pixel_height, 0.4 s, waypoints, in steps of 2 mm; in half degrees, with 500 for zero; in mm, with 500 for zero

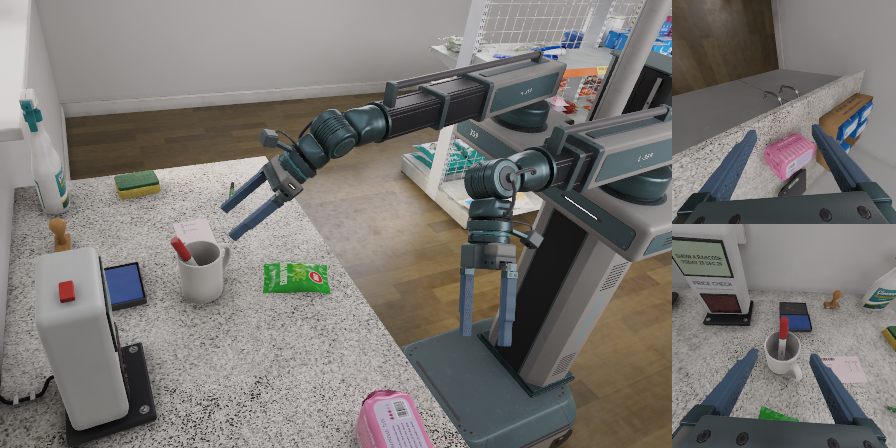R -135 527 728, -71 66 -26, -34 0 94, 76. L 285 553 520, 0 77 -64, 33 -61 -72, 80. Camera 1589, 6 58 81, 99 -10 0

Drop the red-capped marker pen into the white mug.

R239216533499500502504 L483332518
